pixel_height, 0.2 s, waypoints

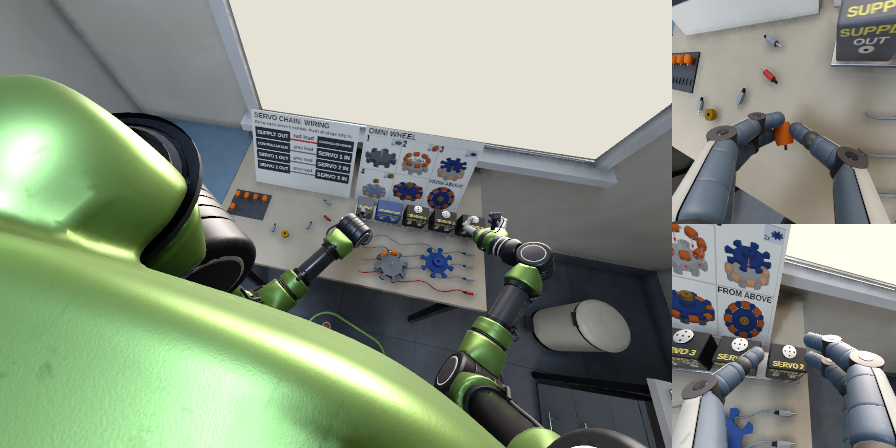R 476 742 380, 24 53 81, 95 -29 -10, 43, tips 0 -30 145, 12 29 147, -12 29 147. L 29 853 387, -36 82 45, 89 44 -7, 9, tips 0 14 144, 12 -8 144, -12 -16 147. Base. Camera 939, 0 90 44, 100 0 0

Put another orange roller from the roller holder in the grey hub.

R480219197t500500500i500500500m500500500 L366237087498491502491t500494498i500500500m500511496 B500500500
